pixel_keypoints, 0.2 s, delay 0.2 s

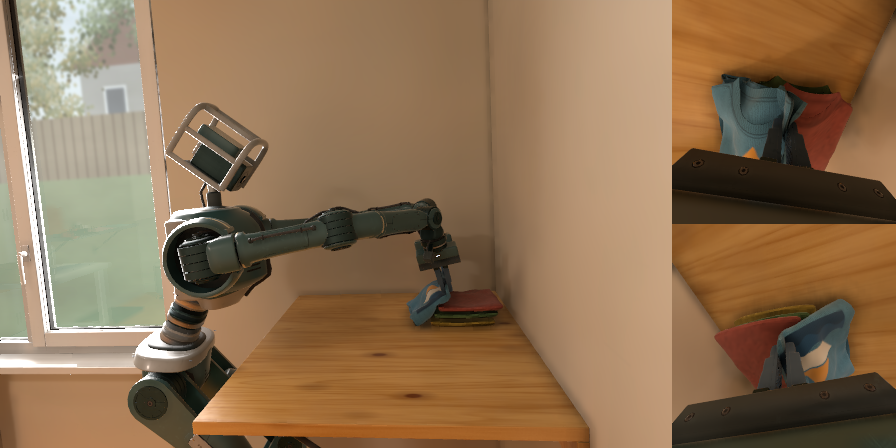R 306 175 1390, 30 92 27, -94 24 22, 8. L 322 156 1532, 26 96 9, 96 -25 -16, 8. Base. Camera 451, -6 -99 -11

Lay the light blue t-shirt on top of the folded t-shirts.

R600535498617590498611593497 L596520498611573499605575498 B500500500
